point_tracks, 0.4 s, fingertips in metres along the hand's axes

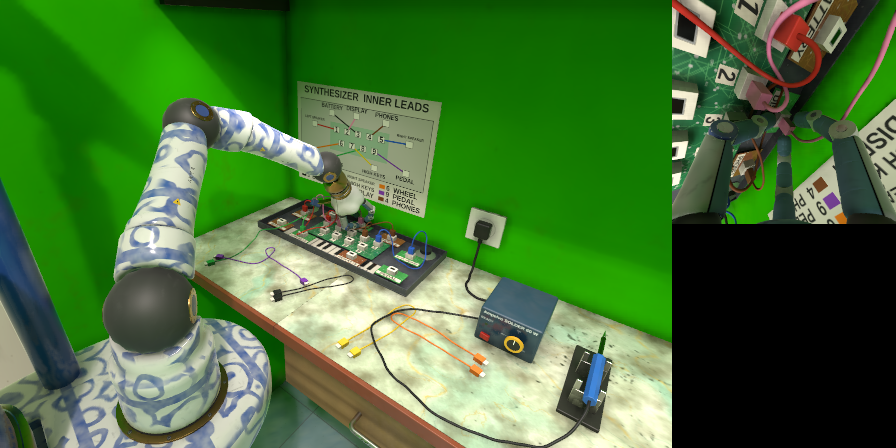R 68 -14 1096, 36 48 80, 52 -82 26, 25, tips 0 -19 146, 18 11 147, -18 11 147. Base. Camera 1427, 3 -88 -47
0: (344.2, 196.0, 1.001)
1: (354.5, 224.7, 1.090)
2: (362.3, 212.1, 1.102)
3 thumb: (0.000, -0.019, 0.146)
4 index: (0.018, 0.011, 0.147)
5 middle: (-0.018, 0.011, 0.147)
base: (0.000, 0.000, 0.000)

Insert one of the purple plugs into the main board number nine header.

0: (342.9, 191.0, 0.965)
1: (353.5, 221.1, 1.054)
2: (361.6, 208.4, 1.066)
3 thumb: (0.000, -0.020, 0.147)
4 index: (0.017, 0.010, 0.147)
